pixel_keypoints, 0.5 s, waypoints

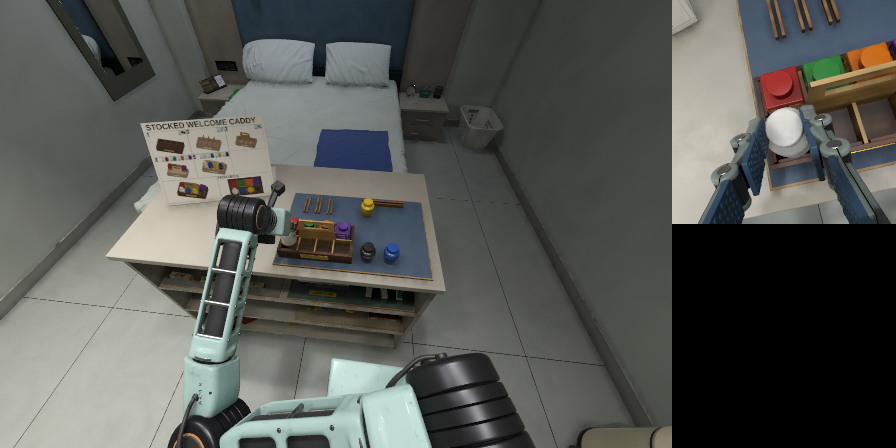R -149 8 721, 6 9 99, 99 8 -7, 32. Base. Camera 1478, 0 -64 -76

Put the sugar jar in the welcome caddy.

R436499518446504513453505516 B500500500
